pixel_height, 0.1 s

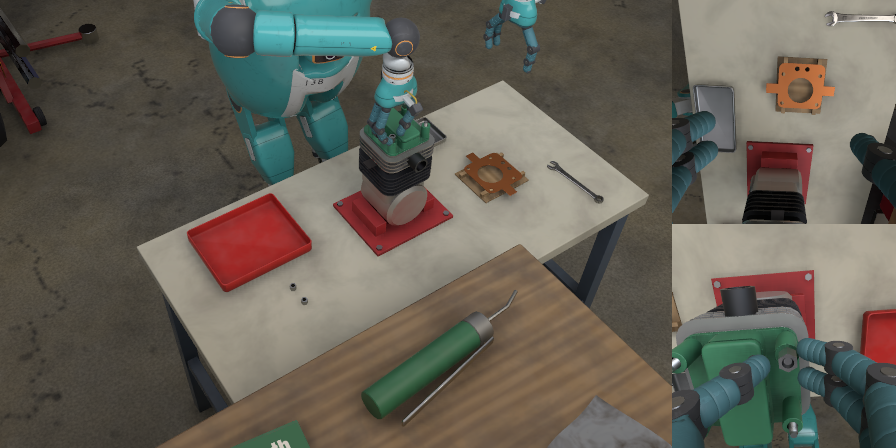R 112 1074 1200, 0 100 0, -85 0 -52, 19, tips 0 -19 145, 12 17 147, -12 17 146. L 381 1036 1418, 0 100 -1, 55 0 -83, 95, tips 0 56 145, 12 -56 147, -12 -56 147. Base. Camera 1374, 0 75 66, 100 1 0

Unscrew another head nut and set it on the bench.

R392133298500500500501t500499500i500500500m500500500 L509052339500500500499t500501500i500500500m500500500 B500500500
